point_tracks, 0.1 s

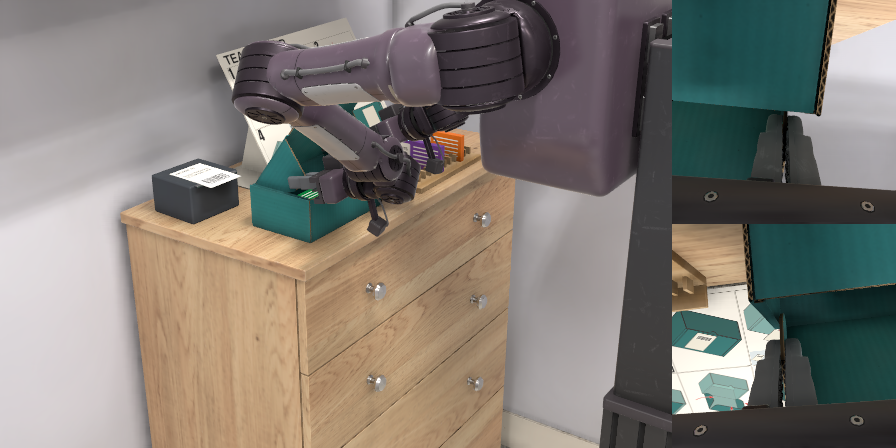R 49 -146 1803, -68 25 69, -63 30 -72, 2. L -67 -74 1670, -79 -1 61, -57 35 -74, 2. Base. Camera 1647, -2 -92 -40
0: (408.1, 123.9, 1.720)
1: (365.0, 143.4, 1.811)
2: (357.8, 146.2, 1.795)
10: (352.1, 178.7, 1.597)
11: (292.7, 182.3, 1.662)
12: (300.5, 178.1, 1.679)
base: (0.000, 0.000, 0.000)

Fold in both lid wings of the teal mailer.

0: (408.1, 124.0, 1.721)
1: (371.2, 141.0, 1.826)
2: (351.1, 149.0, 1.781)
10: (352.0, 179.0, 1.598)
11: (292.6, 183.3, 1.663)
12: (300.8, 179.0, 1.680)
